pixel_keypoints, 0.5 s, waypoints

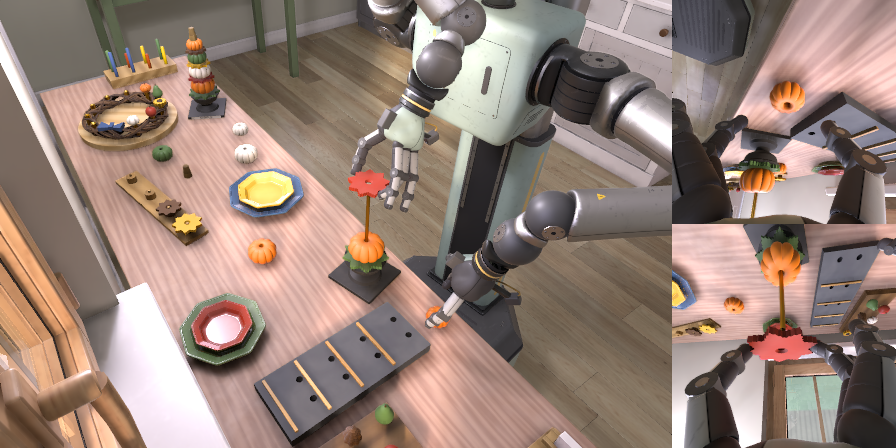R 67 -82 923, -47 81 35, 55 57 -61, 66, tips 0 -46 145, 23 79 145, 0 38 147, -23 79 145. L 207 153 974, -37 53 76, -45 62 -65, 86, tips 0 53 145, 23 -103 129, 0 -50 147, -23 -102 129. Base. Camera 839, -1 -73 -68

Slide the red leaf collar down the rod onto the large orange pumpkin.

R563400555522463547545493559t500509500i500500500m500486498r500500500 L638572500595645498611584502t500500500i500500500m500500500r500500500 B500500500
